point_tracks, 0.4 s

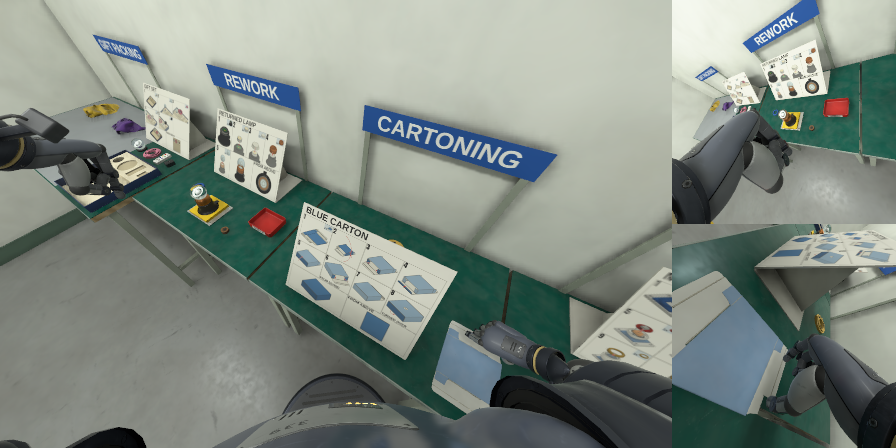R 404 326 613, 20 39 90, -82 -44 37, 41, tips 15 9 125, 15 85 126, 6 44 74, -10 40 66, -21 39 59. L -415 -58 424, 0 64 77, 10 76 -64, 0, tips 21 -44 80, 17 -48 125, 6 -43 75, -10 -40 66, -22 -39 60. Base. Head -6 50. Camera 712, 0 -64 -77
0: (503.7, 347.2, 0.505)
1: (494.7, 349.6, 0.601)
2: (471.1, 335.3, 0.624)
3: (0.015, 0.009, 0.125)
4: (0.015, 0.085, 0.126)
5: (0.006, 0.044, 0.074)
6: (-0.010, 0.040, 0.066)
7: (-0.021, 0.039, 0.059)
10: (55.7, 132.2, 0.332)
11: (113.4, 196.2, 0.418)
12: (118.9, 189.1, 0.431)
13: (0.021, -0.044, 0.080)
14: (0.017, -0.048, 0.125)
15: (0.006, -0.043, 0.075)
16: (-0.010, -0.040, 0.066)
17: (-0.022, -0.039, 0.060)
base: (0.000, 0.000, 0.000)
head: (-0.104, 0.873)

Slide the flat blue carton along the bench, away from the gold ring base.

0: (499.0, 351.4, 0.518)
1: (490.5, 352.3, 0.616)
2: (467.2, 338.9, 0.637)
3: (0.015, 0.008, 0.125)
7: (-0.021, 0.039, 0.060)
10: (55.7, 132.3, 0.333)
11: (113.5, 196.2, 0.418)
12: (119.0, 189.1, 0.431)
13: (0.021, -0.045, 0.080)
16: (-0.010, -0.040, 0.067)
